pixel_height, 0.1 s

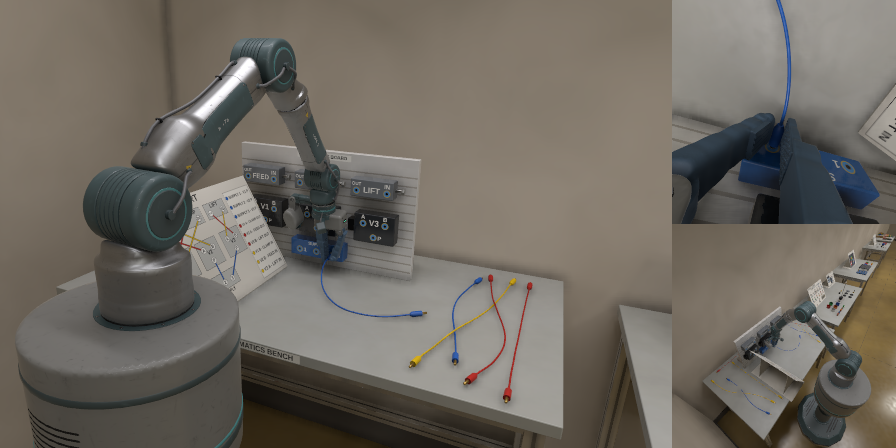R -11 535 1332, 7 98 16, -92 0 39, 14. Base. Camera 593, 1 31 95, 100 -3 0

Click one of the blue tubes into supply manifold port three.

R326256058500500500511 B500500500
